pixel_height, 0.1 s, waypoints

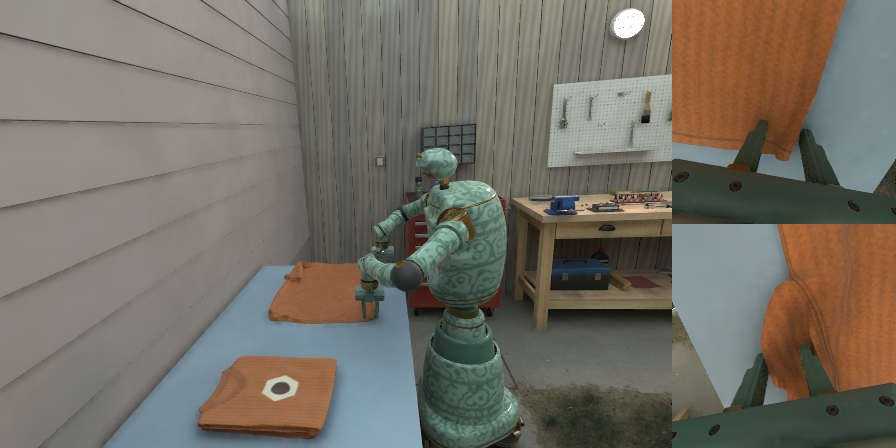R 193 706 1692, 0 100 -1, -99 0 12, 37. L 85 709 1249, -2 100 -1, 99 2 -13, 38. Base. Camera 723, -2 25 97, 100 7 0

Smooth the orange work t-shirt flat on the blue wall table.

R382269015501500499499 L370315012500500500499 B500501500
